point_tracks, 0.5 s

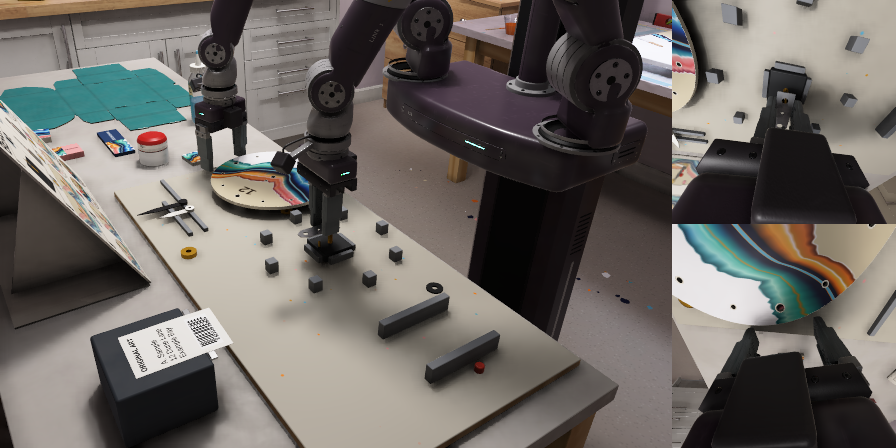R -232 -138 1239, -4 86 51, -62 38 -69, 80. L -18 -3 958, -4 86 52, 56 45 -70, 23. Base. Camera 562, 3 -86 -51
0: (219.2, 100.5, 1.177)
1: (240.4, 149.2, 1.273)
2: (204.2, 163.9, 1.204)
10: (326.1, 152.5, 0.897)
11: (331.2, 227.2, 0.943)
12: (316.5, 215.3, 0.974)
base: (0.000, 0.000, 0.000)

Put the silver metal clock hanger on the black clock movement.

10: (326.1, 156.8, 0.899)
11: (330.1, 230.2, 0.948)
12: (317.6, 219.9, 0.974)
